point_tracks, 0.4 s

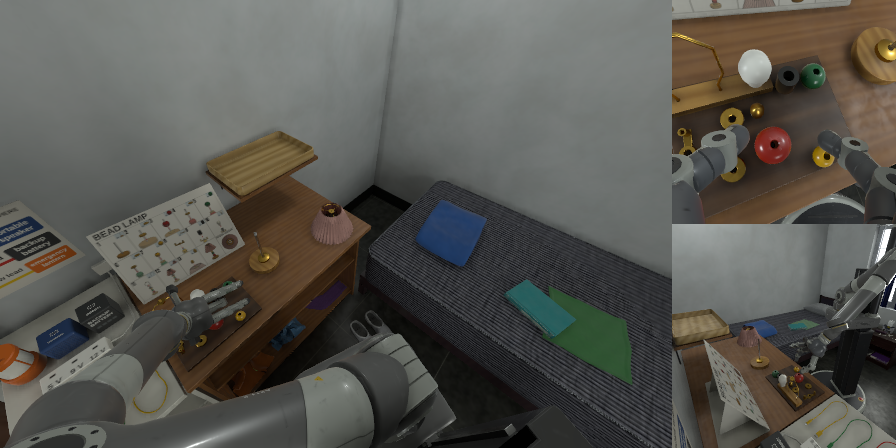R -412 273 790, -15 15 98, 89 -40 20, 66, tips 0 -46 176, 30 125 157, 0 43 178, -30 123 159. Base. Camera 1649, 0 -69 -73
0: (188.4, 318.0, 0.672)
1: (190.8, 315.9, 0.781)
2: (217.9, 303.0, 0.798)
3: (0.000, -0.046, 0.176)
4: (0.030, 0.125, 0.157)
5: (0.000, 0.043, 0.178)
6: (-0.030, 0.123, 0.159)
base: (0.000, 0.000, 0.000)

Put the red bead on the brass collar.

0: (191.6, 325.8, 0.693)
1: (194.2, 321.0, 0.804)
2: (220.4, 309.1, 0.818)
4: (0.030, 0.124, 0.157)
5: (0.000, 0.044, 0.178)
6: (-0.030, 0.125, 0.156)
